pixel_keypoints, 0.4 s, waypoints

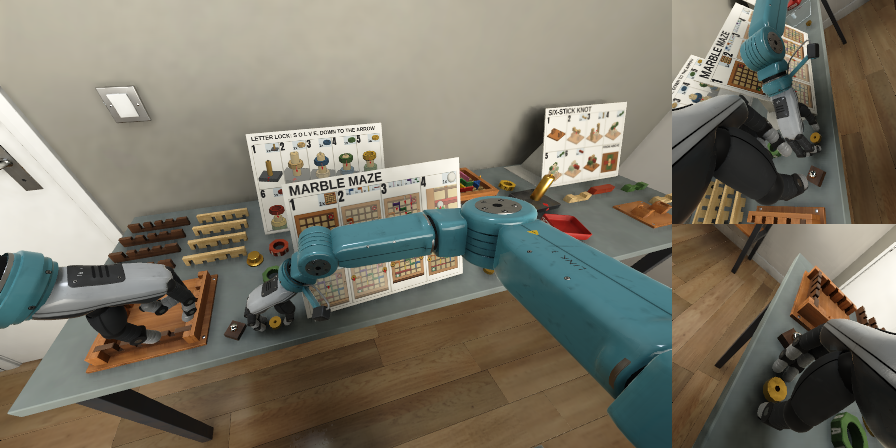R -133 212 493, 0 76 65, -100 7 -7, 37, tips 15 21 124, 24 73 125, 6 73 126. L -232 140 316, 0 75 66, -72 45 -52, 15, tips 15 -26 124, 15 -68 126, 7 -44 74. Base. Head -14 41. Camera 501, 0 -75 -66

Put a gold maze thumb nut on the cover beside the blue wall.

R426597501449641500428645502t500505500i500495500m500494499 L279569500318663496349633503t500500500i500500500m500500499
